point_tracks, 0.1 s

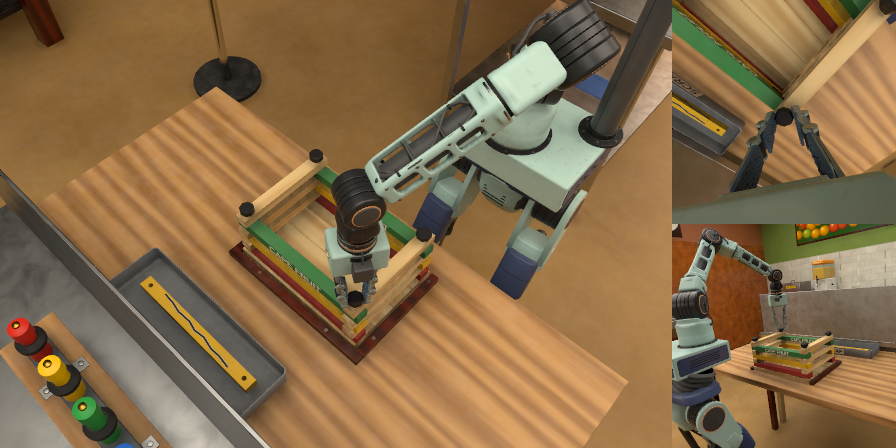R 35 128 1104, 1 59 81, 98 -17 11, 30. Base. Camera 1154, -1 -58 -81
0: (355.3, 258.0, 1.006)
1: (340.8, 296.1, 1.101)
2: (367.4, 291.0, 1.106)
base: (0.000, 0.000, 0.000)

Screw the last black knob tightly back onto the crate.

0: (356.0, 259.5, 1.007)
1: (349.7, 293.2, 1.106)
2: (360.8, 295.9, 1.103)
